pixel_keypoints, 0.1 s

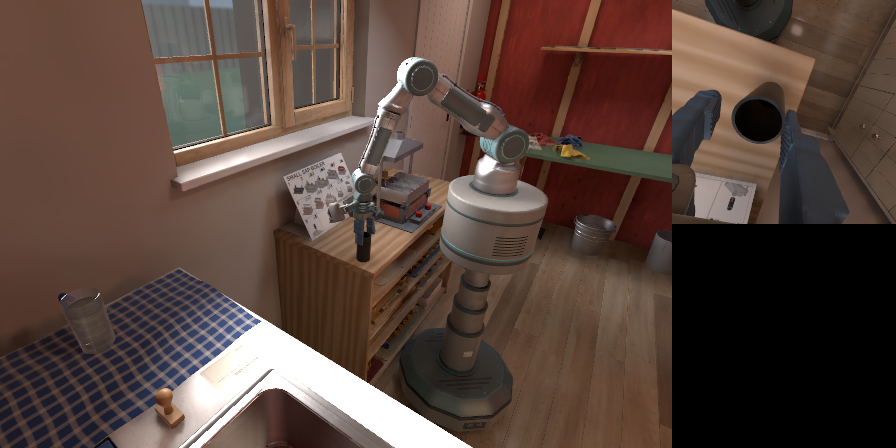R 92 65 1395, -2 88 48, -60 38 -71, 72. Base. Camera 822, 1 -88 -48

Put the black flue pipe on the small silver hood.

R524482500526520490519528510 B500500500
